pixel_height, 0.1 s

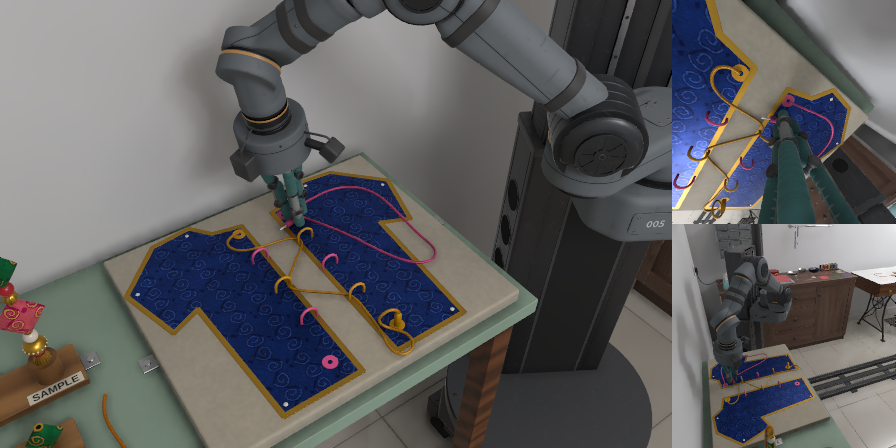R -75 692 785, 12 98 15, -37 -9 93, 12. Base. Camera 715, -1 67 74, 100 2 0

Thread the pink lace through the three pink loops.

R280215024500464500495 B500500500
